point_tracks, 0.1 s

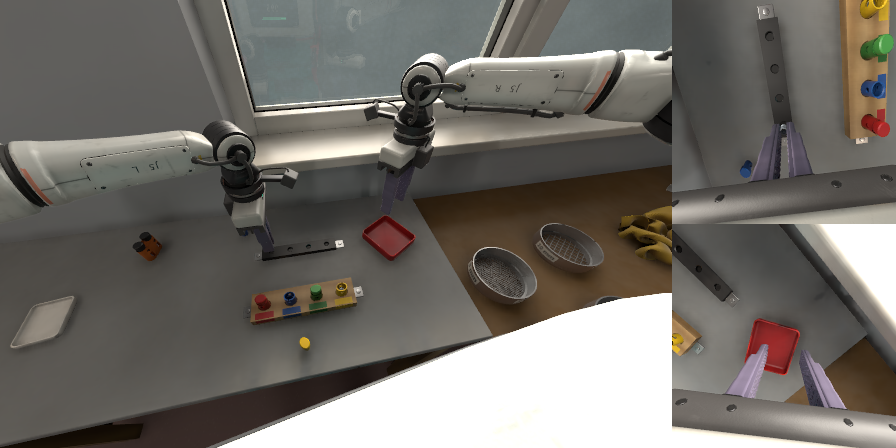R 140 -55 546, 0 65 76, 66 -57 49, 50. L -164 48 542, 0 65 76, 18 75 -64, 10. Base. Camera 493, 0 -65 -76
0: (403.5, 157.6, 0.455)
1: (384.2, 208.3, 0.529)
2: (399.8, 193.3, 0.563)
10: (253.3, 208.0, 0.451)
11: (267.1, 247.8, 0.533)
12: (267.2, 237.8, 0.552)
base: (0.000, 0.000, 0.000)

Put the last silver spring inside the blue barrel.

0: (403.5, 157.6, 0.454)
1: (384.2, 208.4, 0.528)
2: (399.8, 193.3, 0.563)
10: (251.0, 202.0, 0.419)
11: (265.9, 245.1, 0.501)
12: (266.1, 235.2, 0.519)
